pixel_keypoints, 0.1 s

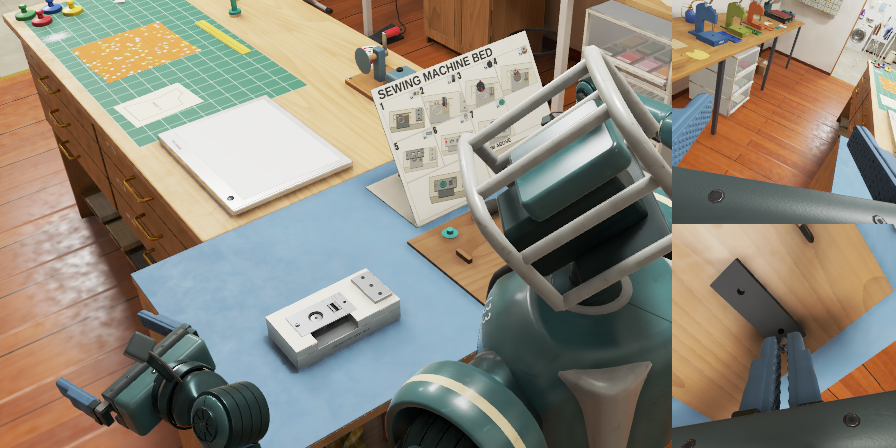R 522 -106 1765, 9 73 68, -10 -67 73, 8. L -259 148 961, -75 -20 64, 62 -56 55, 110. Base. Camera 1082, -8 -79 -60

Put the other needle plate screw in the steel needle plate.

R745360475740424487735413482 L339742500 B500500500
